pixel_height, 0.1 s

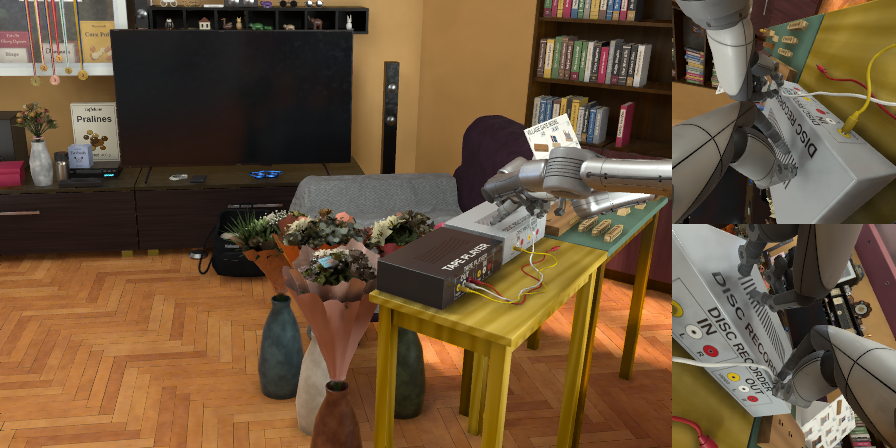R 611 684 2072, 20 80 57, -78 -23 59, 0, tips 17 39 135, 18 62 137, 7 47 73, -11 45 65. L 481 682 2002, -43 82 38, -66 0 -75, 7, tips 16 -34 135, 17 -67 135, 6 -47 80, -11 -44 71. Base. Camera 795, 0 33 94, 100 -1 0

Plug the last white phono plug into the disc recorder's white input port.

R534215101500500500500t502509497i501492497m500500498r500501499 L497218112500500500501t500500500i500500500m500500500r500500499 B500500500
